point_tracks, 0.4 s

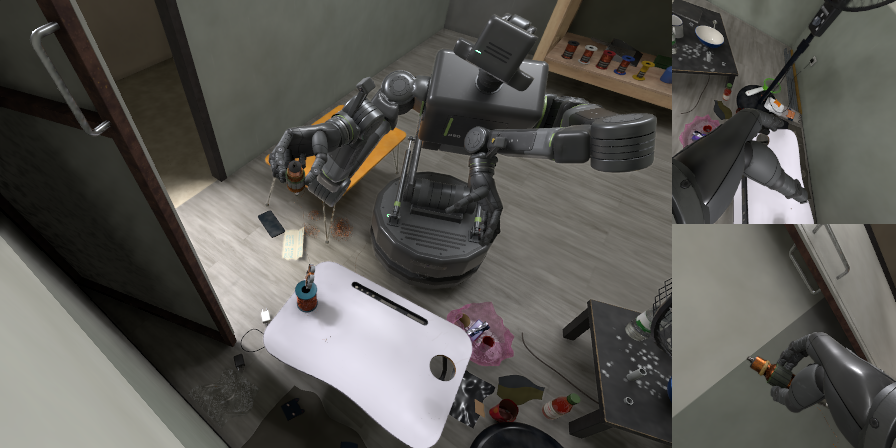R -72 -86 641, -15 87 -48, -96 -23 -12, 28, tips 14 24 124, 23 67 125, 6 65 126, -10 42 56, -22 42 51. L 326 4 899, -66 74 -9, -75 -66 4, 96, tips 15 12 123, 21 -106 124, 4 -106 125, -13 -107 122, -28 -104 102. Camera 1401, 1 -64 -77
0: (306.7, 124.0, 0.699)
1: (307.3, 177.7, 0.644)
2: (280.7, 170.9, 0.638)
3: (0.014, 0.024, 0.124)
4: (0.023, 0.067, 0.125)
5: (0.006, 0.065, 0.126)
6: (-0.010, 0.042, 0.056)
7: (-0.022, 0.042, 0.051)
10: (497.9, 188.7, 0.910)
11: (449.6, 208.9, 0.901)
12: (485.6, 240.2, 0.896)
13: (0.015, 0.012, 0.123)
14: (0.021, -0.106, 0.124)
15: (0.004, -0.106, 0.125)
16: (-0.013, -0.107, 0.122)
17: (-0.028, -0.104, 0.102)

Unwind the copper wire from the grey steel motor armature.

0: (313.4, 145.3, 0.735)
1: (316.6, 180.4, 0.645)
2: (300.5, 171.1, 0.635)
3: (0.019, 0.057, 0.112)
4: (0.021, 0.051, 0.120)
5: (0.005, 0.049, 0.118)
7: (-0.021, 0.041, 0.051)
10: (497.9, 188.5, 0.910)
11: (449.6, 208.7, 0.901)
12: (485.6, 240.0, 0.896)
